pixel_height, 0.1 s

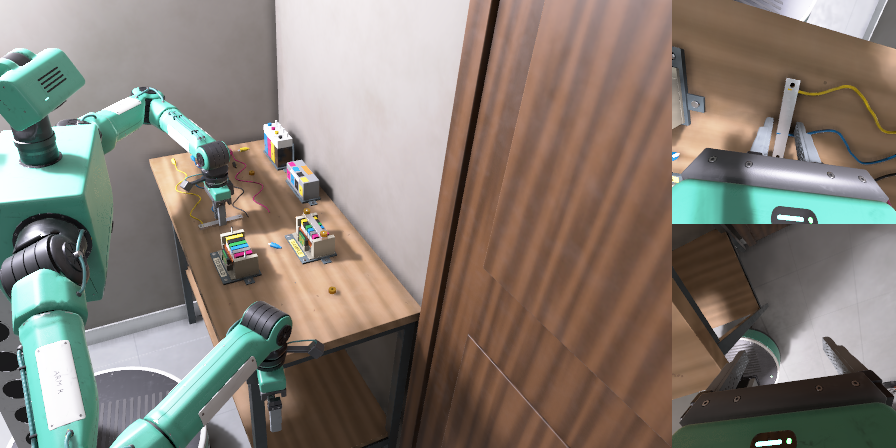R -103 929 716, 0 100 0, 26 0 -97, 110. L -316 941 1375, 0 100 0, -47 0 88, 32. Base. Camera 961, 2 57 82, 100 -3 0

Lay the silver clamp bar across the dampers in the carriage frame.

R270399032 L219219014500500500500 B500500500
